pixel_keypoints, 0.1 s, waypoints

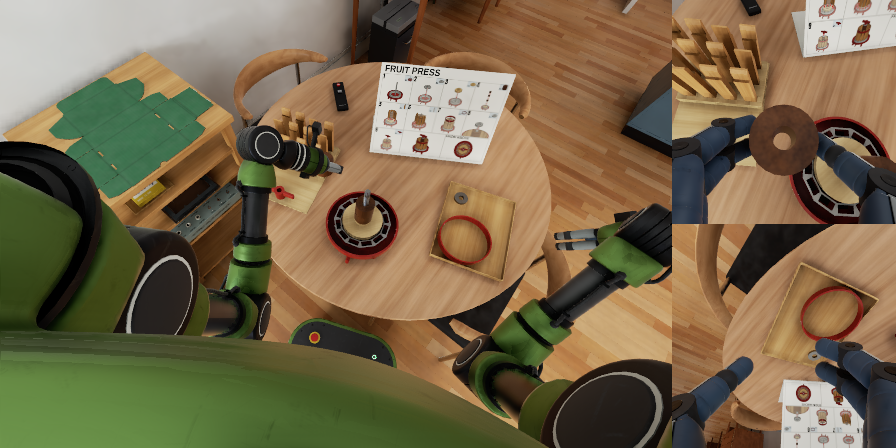R 553 36 667, -3 11 99, -100 8 -4, 55, tips 0 -36 145, 12 36 147, -12 35 147. L -34 -161 773, 23 -14 96, 92 35 -16, 45, tips 0 30 145, 12 -31 146, -12 -32 146. Base. Camera 1619, 0 -43 -90

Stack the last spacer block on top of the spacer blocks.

R792516500755520501721524500t500499500i500500499m500500499 L504415389527426403508414405t500485496i500513497m500514497 B500501501
